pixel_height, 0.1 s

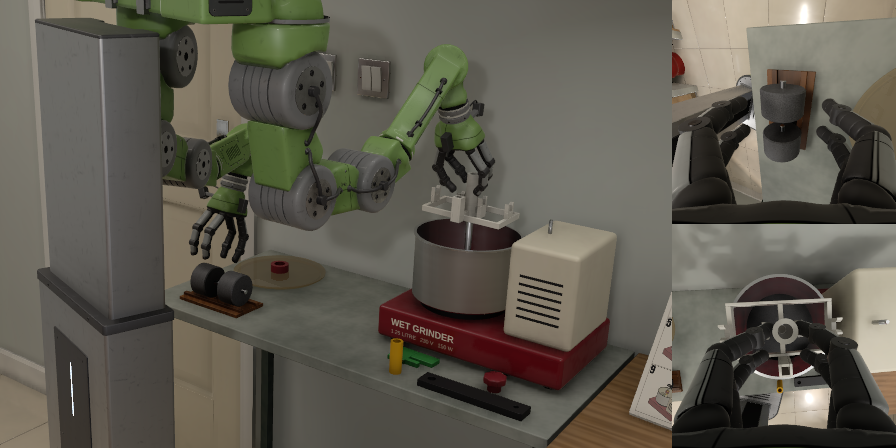R 277 449 1744, 28 92 27, 79 -6 -62, 20, tips 18 -17 147, 18 19 149, -18 27 146, -18 -27 146. L -247 681 1938, -23 94 -25, 55 33 76, 83, tips 18 50 147, 18 -49 147, -18 -50 147, -18 50 147. Base. Camera 784, 1 30 95, 100 -3 0

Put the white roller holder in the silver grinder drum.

R466194310497500500485t500510497i500486495m500500500r500500500 L215252103t500499500i500500500m500500500r500500500 B500500500
